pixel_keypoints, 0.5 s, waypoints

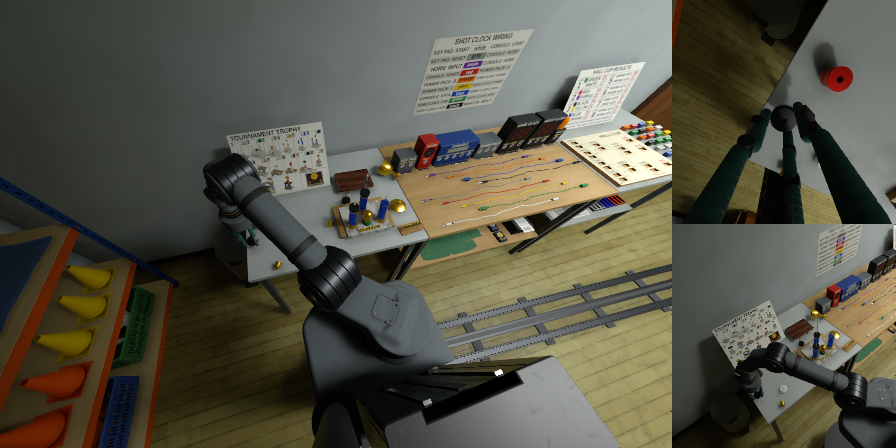R -349 66 923, -1 55 84, 1 -84 55, 41. Base. Head -17 56. Camera 1614, 0 -56 -83

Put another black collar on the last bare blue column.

R421475440429511449431496444 B500500500
